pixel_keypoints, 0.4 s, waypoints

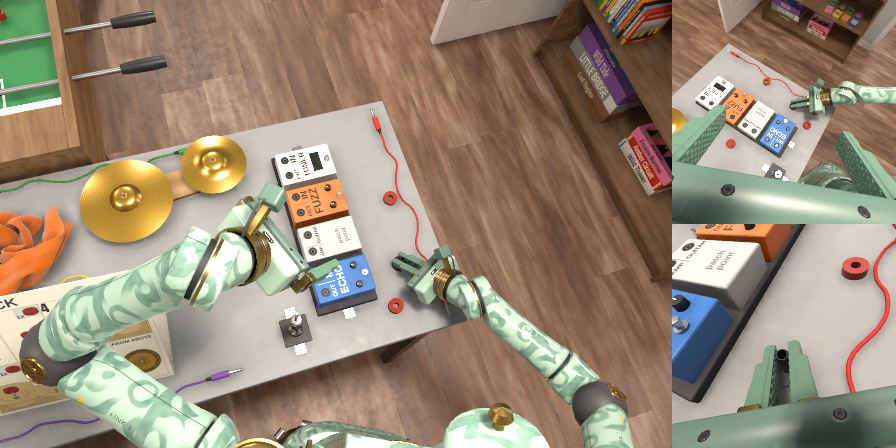R 147 82 1248, -64 -32 70, 67 -67 32, 11. L -47 14 771, 47 -16 87, 63 75 -20, 110. Base. Camera 1204, 8 -37 -93

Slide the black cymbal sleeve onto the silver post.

R607579479562554482568544479 L414540500 B500500500
